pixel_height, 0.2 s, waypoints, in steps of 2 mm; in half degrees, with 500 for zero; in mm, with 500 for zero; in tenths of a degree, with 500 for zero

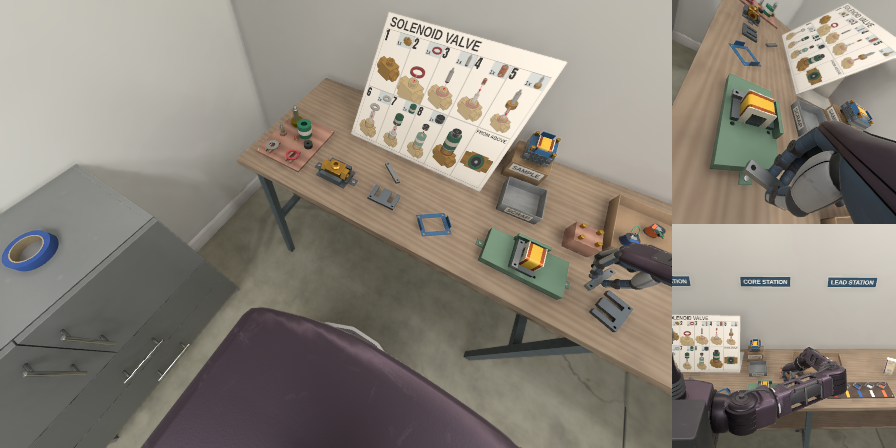R 508 473 152, 0 100 0, -41 0 91, 7, tips 12 28 105, 20 47 105, 5 48 105, -8 36 47, -18 35 43. Base. Camera 1237, 0 87 50, 100 0 0

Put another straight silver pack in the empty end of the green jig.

R568270375500438500493t502515496i499493497m500494497r500500500l501499501 B500500500
